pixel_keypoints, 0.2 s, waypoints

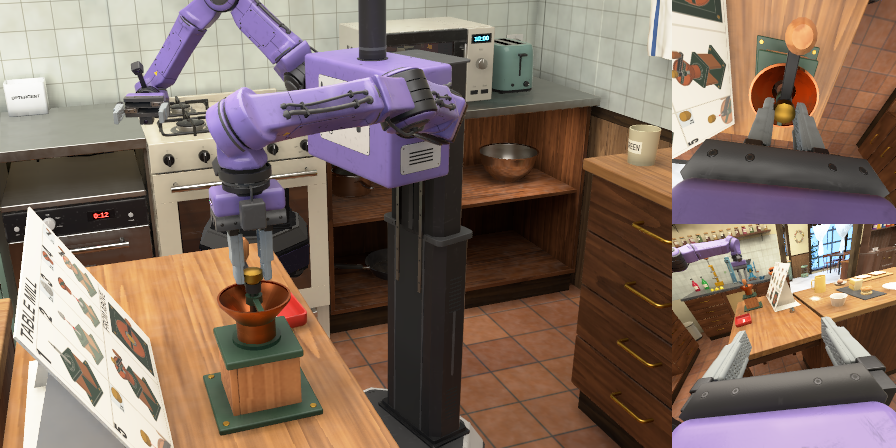R -466 -254 1800, 7 43 -90, -100 3 -7, 94. L -117 65 1057, 2 93 36, 95 -13 27, 28. Base. Camera 650, -2 -93 -36

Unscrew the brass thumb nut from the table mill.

R311317500 L410446500421564501411572499 B500500500
